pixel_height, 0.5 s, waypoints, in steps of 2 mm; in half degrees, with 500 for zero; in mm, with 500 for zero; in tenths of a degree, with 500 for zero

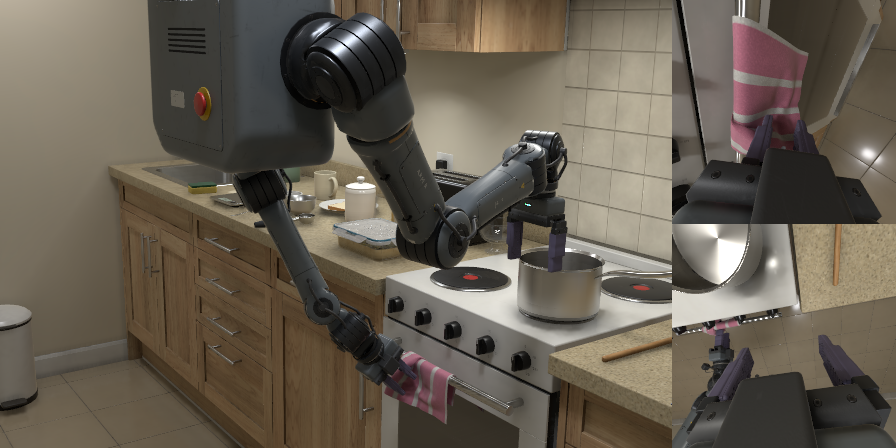R 379 433 1556, 0 100 0, 55 0 -84, 94. L 155 775 1759, 59 71 39, -59 71 -39, 32. Base. Camera 1519, 0 23 97, 100 0 0

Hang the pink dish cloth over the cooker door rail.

R533258543 L372373391501501500549 B500500500
